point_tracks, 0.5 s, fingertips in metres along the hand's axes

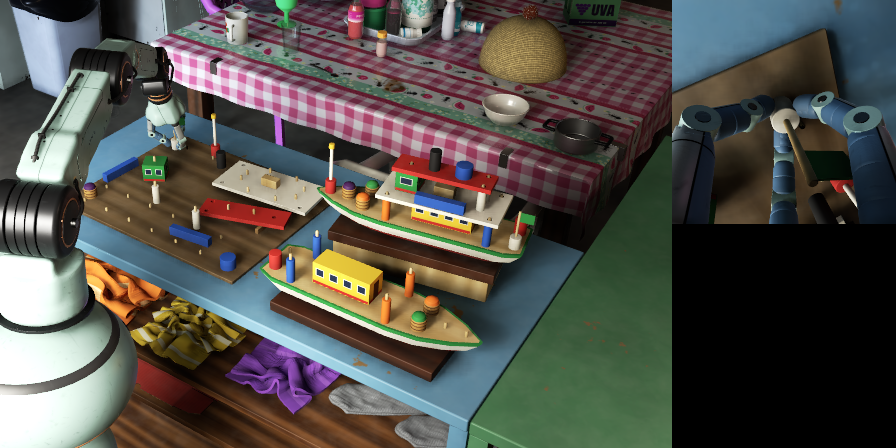R -401 -208 2186, 9 62 78, 99 -16 2, 18, tips 0 -17 146, 15 8 146, -15 9 147. Base. Camera 1124, 3 -82 -57
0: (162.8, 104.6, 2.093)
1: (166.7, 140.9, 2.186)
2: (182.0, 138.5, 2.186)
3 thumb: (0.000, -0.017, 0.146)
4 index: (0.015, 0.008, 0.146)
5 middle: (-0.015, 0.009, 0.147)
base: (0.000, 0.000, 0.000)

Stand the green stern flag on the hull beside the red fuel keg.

0: (164.2, 99.0, 2.075)
1: (170.9, 135.5, 2.168)
2: (180.3, 133.8, 2.169)
3 thumb: (0.000, -0.009, 0.143)
4 index: (0.005, 0.003, 0.141)
5 middle: (-0.004, 0.002, 0.141)
